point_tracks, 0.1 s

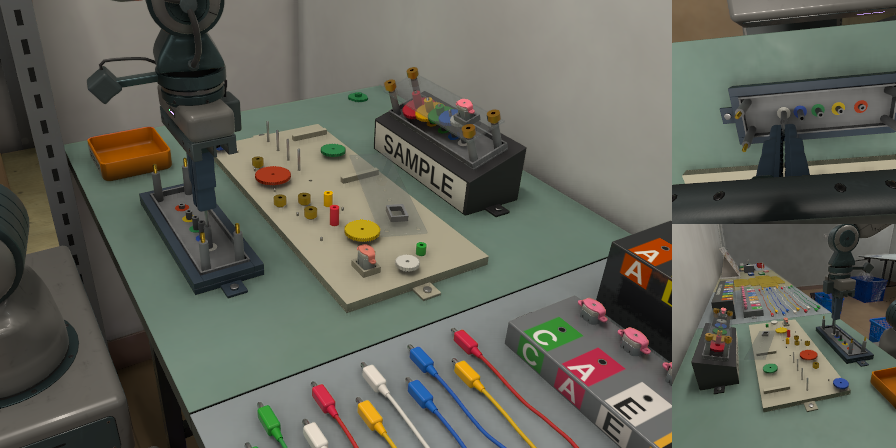R -148 -31 757, -1 85 53, -48 -47 74, 2. Camera 1275, 1 -85 -53
0: (192.6, 94.6, 0.693)
1: (206.5, 200.3, 0.749)
2: (199.9, 191.5, 0.765)

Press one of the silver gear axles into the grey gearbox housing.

0: (192.4, 94.8, 0.693)
1: (206.1, 199.9, 0.749)
2: (200.1, 192.1, 0.764)
